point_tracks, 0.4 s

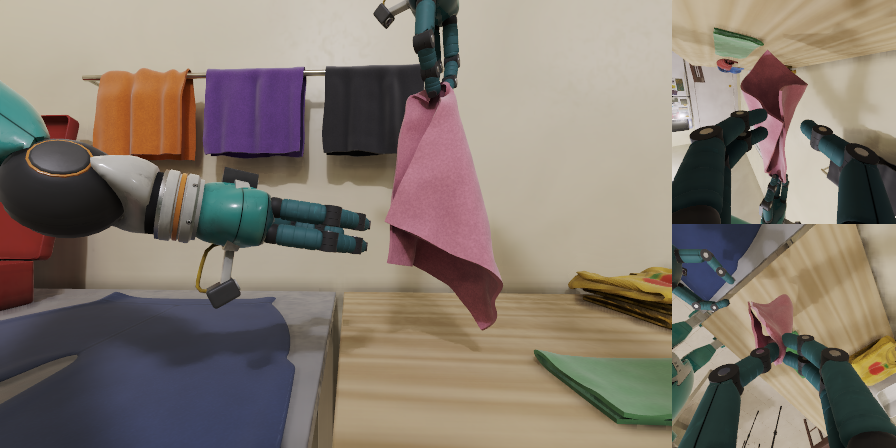R 130 -179 374, 6 99 8, 59 -11 80, 0, tips 0 -12 146, 12 5 148, -12 5 146. L 8 10 321, 88 15 45, -46 -1 89, 36, tips 0 27 145, 12 -26 146, -12 -26 147. Base. Head 6 0. Camera 959, 0 -100 0
0: (432.0, -13.4, 0.363)
1: (432.6, 82.9, 0.366)
2: (437.4, 87.2, 0.382)
3: (0.000, -0.012, 0.146)
4: (0.012, 0.005, 0.148)
5: (-0.012, 0.005, 0.146)
10: (229.4, 214.0, 0.267)
11: (330.9, 231.1, 0.346)
12: (355.0, 233.0, 0.296)
13: (0.000, 0.027, 0.145)
14: (0.012, -0.026, 0.146)
15: (-0.012, -0.026, 0.147)
base: (0.000, 0.000, 0.000)
head: (0.098, 0.000)

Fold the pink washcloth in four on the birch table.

0: (437.4, -16.5, 0.362)
1: (436.7, 80.6, 0.365)
2: (444.3, 84.1, 0.378)
3: (0.000, 0.006, 0.138)
4: (0.012, -0.009, 0.141)
5: (-0.012, -0.007, 0.141)
10: (230.6, 220.5, 0.268)
11: (330.6, 234.7, 0.349)
12: (355.3, 237.3, 0.299)
